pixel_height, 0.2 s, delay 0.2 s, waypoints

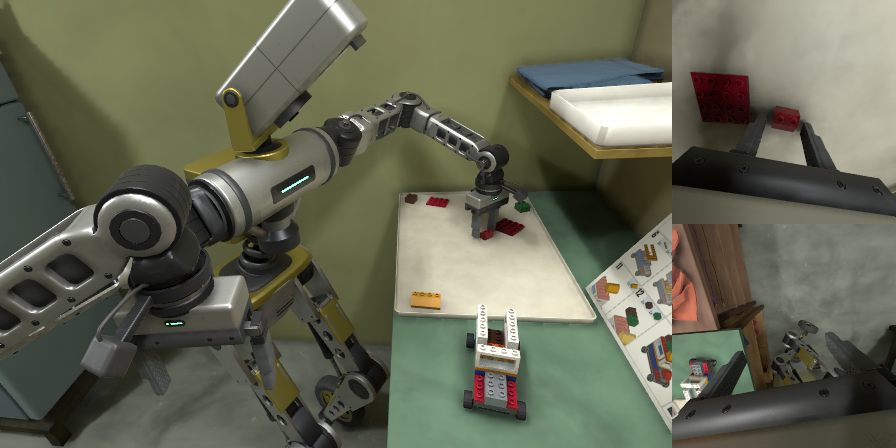R -169 339 271, 0 100 0, -100 0 2, 110. L 349 586 895, -1 100 1, -88 0 -48, 48. Base. Camera 609, -5 51 86, 99 10 0

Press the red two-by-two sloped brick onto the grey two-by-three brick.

R213377271500499500500 L483230020500499499460 B500500500
